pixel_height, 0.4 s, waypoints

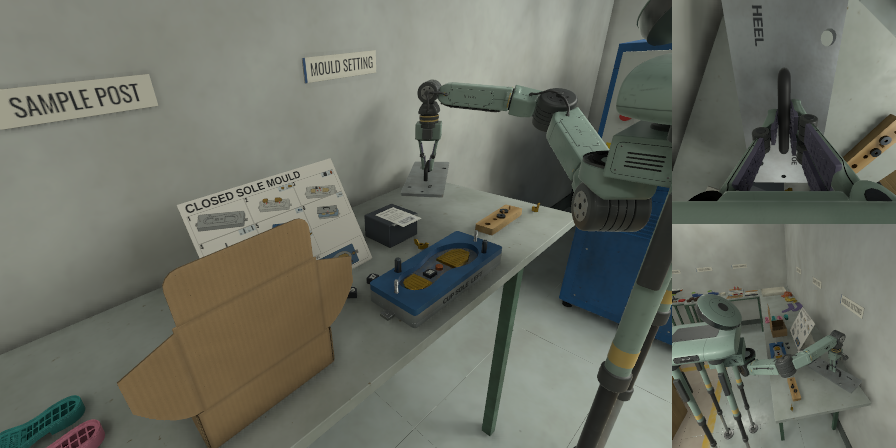R 293 392 1218, 0 100 0, 95 0 -33, 13. Base. Camera 531, -4 44 90, 100 9 0

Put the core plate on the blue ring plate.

R441154182500442500487 B500500500
